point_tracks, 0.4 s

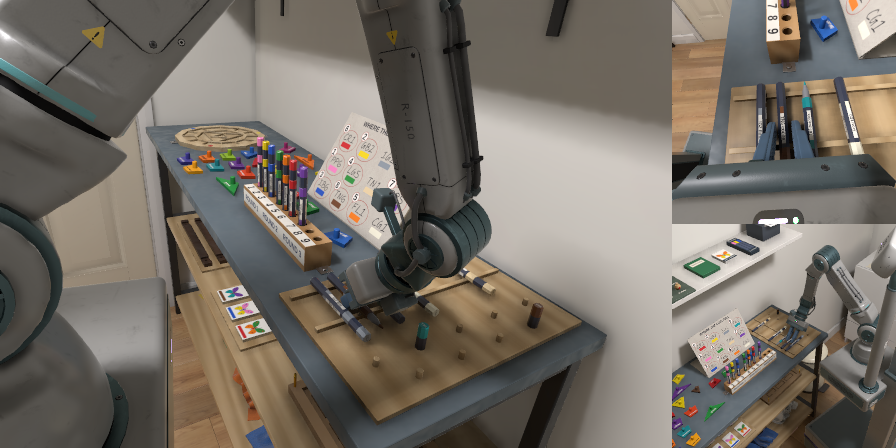R 31 108 621, -37 44 82, 86 -18 48, 21. Base. Camera 391, 7 -90 -43
0: (396.5, 268.7, 0.522)
1: (344.5, 301.1, 0.611)
2: (367.8, 293.8, 0.630)
base: (0.000, 0.000, 0.000)

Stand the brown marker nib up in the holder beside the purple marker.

0: (396.4, 269.1, 0.523)
1: (350.6, 299.6, 0.616)
2: (362.0, 296.1, 0.626)
